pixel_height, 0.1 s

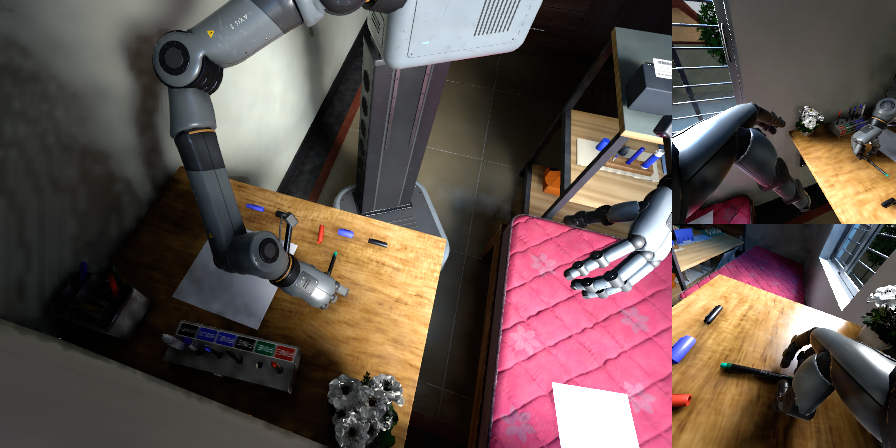R -36 747 281, 7 96 26, 85 8 -53, 8, tips 17 29 108, 25 64 109, 6 44 75, -13 41 66. L 357 489 245, -63 77 7, 33 18 92, 96, tips 17 13 122, 29 -106 123, 6 -107 125, -18 -107 121. Base. Camera 754, -1 86 51, 100 1 0

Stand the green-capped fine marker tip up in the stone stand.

R324287000500500500492t500506500i499494500m500500500r500500500 L574246265500500500500 B500500500
